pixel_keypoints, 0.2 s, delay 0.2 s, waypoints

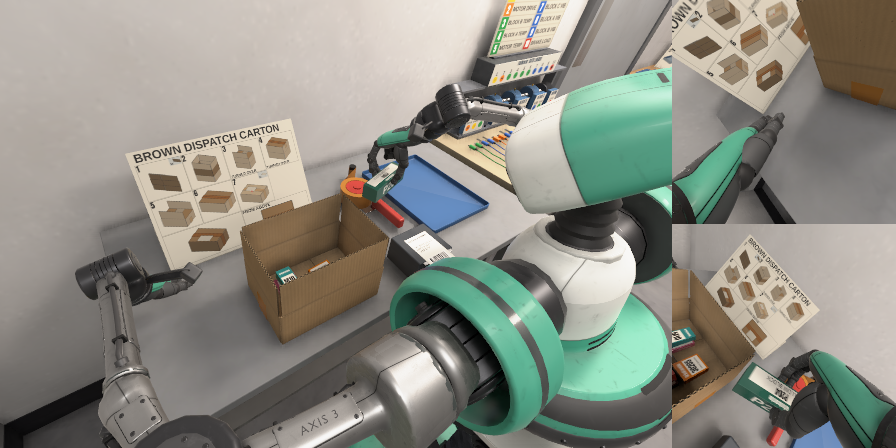R 117 -115 814, -7 75 66, -79 -44 43, 32, tips 15 23 124, 23 70 125, 6 70 125, -10 43 56, -22 42 51. L -332 191 669, -3 88 47, 22 47 -86, 30, tips 55 -104 74, 27 -144 97, 5 -153 102, -17 -145 97, -39 -123 85. Base. Camera 692, 7 -74 -66

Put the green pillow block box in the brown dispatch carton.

R515370396514452406504439407t503528491i499486496m500487495r500500500l501499501 L316570499327657503332633495t500500501i500501501m500499499r500500500l500501500 B500501500
